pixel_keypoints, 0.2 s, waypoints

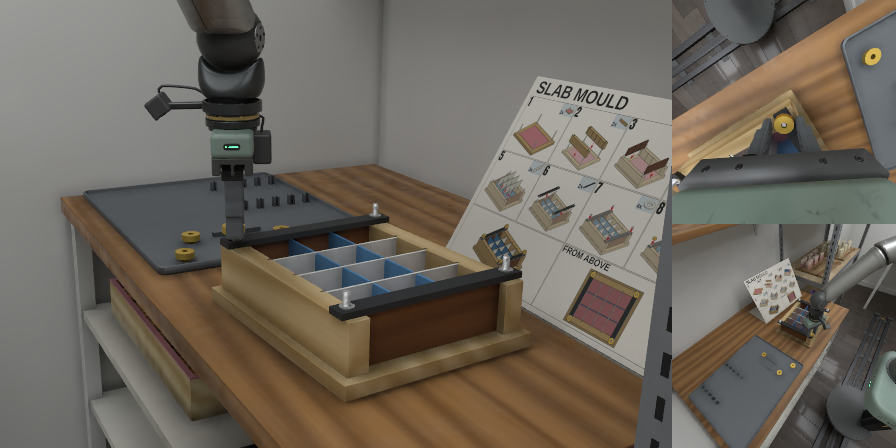R -123 0 1015, -1 96 29, -9 -29 95, 34. Base. Camera 400, 2 -96 -29

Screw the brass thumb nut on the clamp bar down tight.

R397353500399502516400495484 B500500500
